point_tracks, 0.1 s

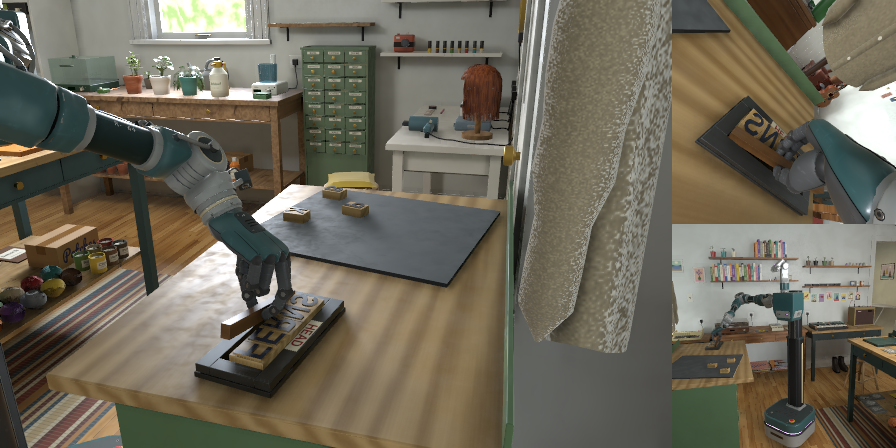R -105 117 784, -4 99 16, 92 10 -38, 9, tips 15 36 124, 23 60 125, 7 60 125, -10 43 56, -22 41 51. Base. Camera 429, -1 -94 -35
0: (262.1, 221.6, 0.766)
1: (251.6, 304.3, 0.790)
2: (269.6, 307.5, 0.779)
3: (0.015, 0.036, 0.124)
4: (0.023, 0.060, 0.125)
5: (0.007, 0.060, 0.125)
6: (-0.010, 0.043, 0.056)
7: (-0.022, 0.041, 0.051)
base: (0.000, 0.000, 0.000)

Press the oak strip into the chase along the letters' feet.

0: (262.9, 221.4, 0.768)
1: (255.2, 304.3, 0.791)
2: (267.6, 306.5, 0.783)
3: (0.016, 0.049, 0.120)
4: (0.022, 0.052, 0.122)
5: (0.006, 0.053, 0.122)
6: (-0.010, 0.042, 0.056)
7: (-0.022, 0.042, 0.051)
